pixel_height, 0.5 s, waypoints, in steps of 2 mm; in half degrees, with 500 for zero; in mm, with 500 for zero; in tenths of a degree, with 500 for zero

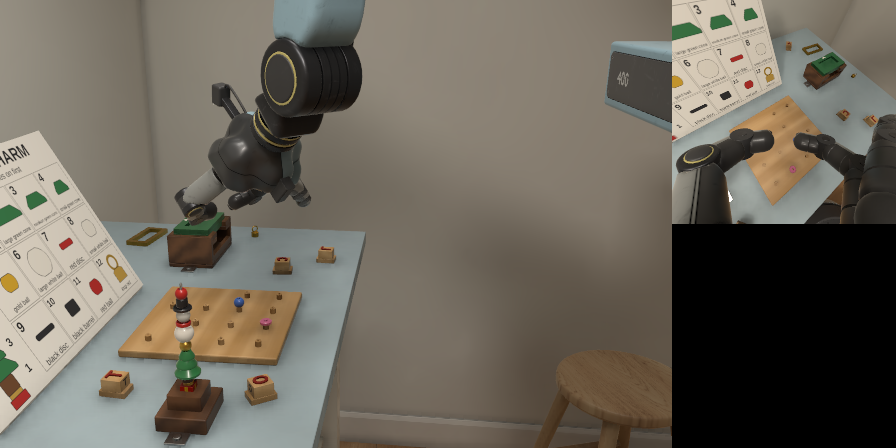R -157 268 883, -47 70 54, 71 -6 70, 23, tips 0 -24 158, 30 122 160, 0 22 160, -30 124 157. Base. Camera 1261, 0 31 95, 100 0 0

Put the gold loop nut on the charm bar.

R235195484490568496501t500501500i500503497m500500500r500500500 B500500500
